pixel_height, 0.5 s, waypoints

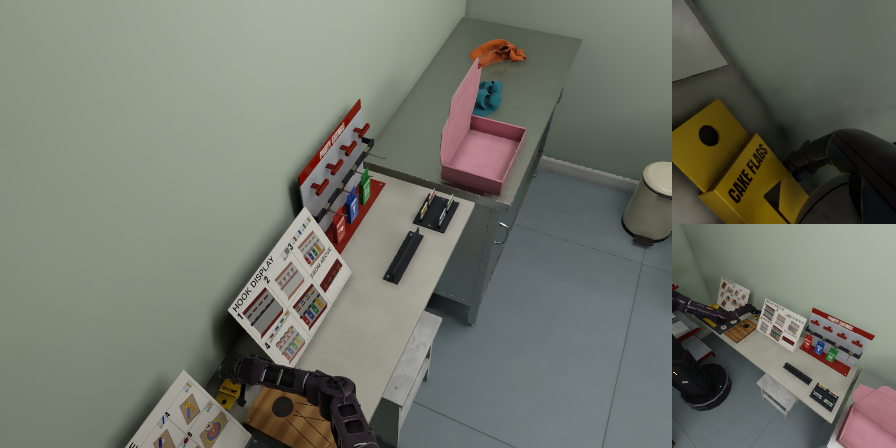R -389 1511 741, 9 98 20, -92 0 39, 75, tips 13 -2 104, 20 84 105, 5 86 105, -8 34 55, -18 33 50. Base. Camera 1527, -5 75 66, 100 6 0

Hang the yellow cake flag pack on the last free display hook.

R235378017501496500491t500504500i500493500m500492500r500500500l500500500 B500500500
